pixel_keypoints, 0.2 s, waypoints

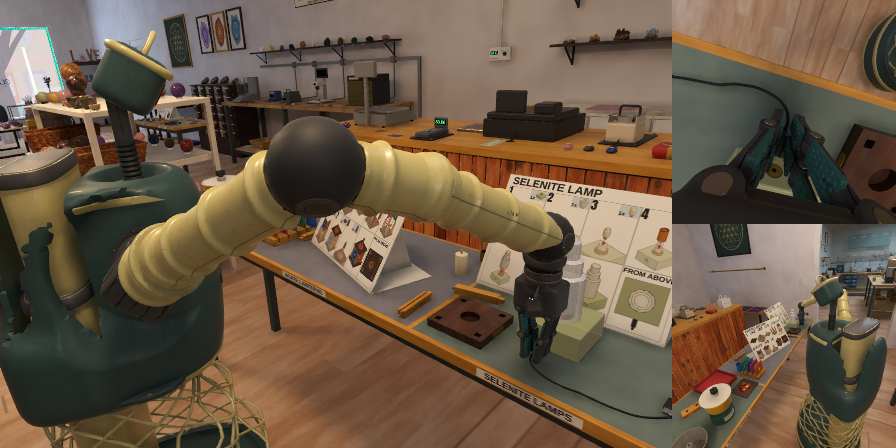R 384 237 867, 7 94 35, -66 -22 72, 11. Base. Camera 593, -7 -93 -35

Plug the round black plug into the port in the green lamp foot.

R703599505703684509692677500 B500500500
